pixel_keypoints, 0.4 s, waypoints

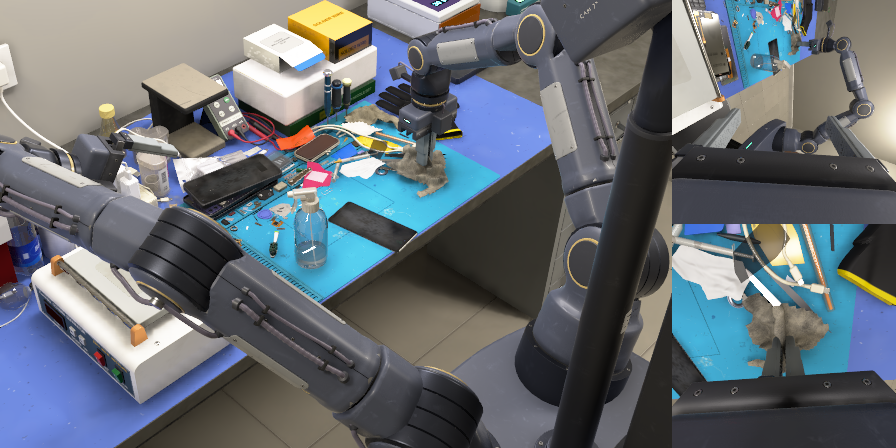R 168 -127 1788, 0 77 64, 73 -44 53, 4. L -251 -48 1286, 72 8 69, 43 -84 -34, 110. Camera 1847, 1 -77 -64

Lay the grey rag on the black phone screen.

R591281476581369476592361478 L236431500333385500299505500
